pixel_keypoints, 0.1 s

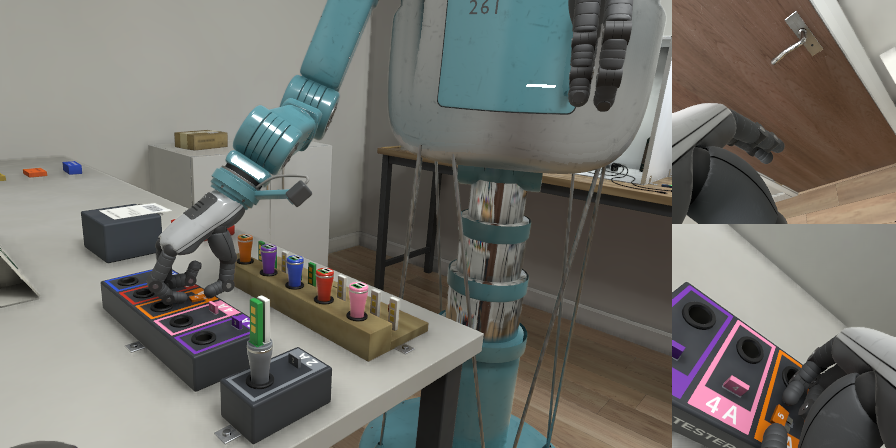R -174 97 628, -4 96 28, -84 11 -53, 10, tips 17 29 107, 18 64 108, 6 44 74. L 207 -112 422, -4 96 28, 39 -24 89, 96, tips 15 12 123, 21 -106 124, 4 -106 125. Base. Camera 313, 4 -96 -28

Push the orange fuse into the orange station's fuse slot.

R356478501369614498350620504t500505500i500495500m500500500 L773101500 B500500500
